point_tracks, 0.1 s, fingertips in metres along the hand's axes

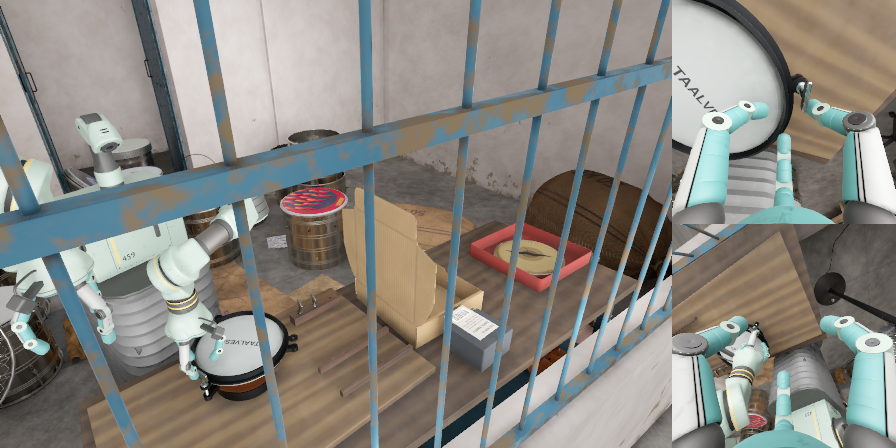R -394 161 642, 7 88 46, -93 -11 35, 91, tips 0 -54 146, 47 27 147, -47 26 147. L -298 297 905, 6 89 46, -4 46 -89, 46, tips 0 35 148, 25 -14 146, -25 -14 147. Base. Camera 822, -6 -88 -46
0: (51.2, 261.9, 0.587)
1: (107.3, 334.3, 0.623)
2: (56.0, 319.8, 0.662)
3 thumb: (0.000, -0.054, 0.146)
4 index: (0.047, 0.027, 0.147)
5 middle: (-0.047, 0.026, 0.147)
10: (186.2, 315.9, 0.850)
11: (193.4, 370.7, 0.876)
12: (203.2, 348.1, 0.934)
13 thumb: (0.000, 0.035, 0.148)
14 index: (0.025, -0.014, 0.146)
15 middle: (-0.025, -0.014, 0.147)
base: (0.000, 0.000, 0.000)

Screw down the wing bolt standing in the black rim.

0: (51.3, 261.9, 0.587)
1: (107.5, 334.4, 0.623)
2: (56.0, 319.8, 0.662)
10: (194.7, 311.9, 0.861)
11: (201.9, 365.2, 0.889)
12: (210.5, 344.5, 0.943)
13 thumb: (0.000, 0.028, 0.146)
15 middle: (-0.025, -0.014, 0.146)
base: (0.000, 0.000, 0.001)
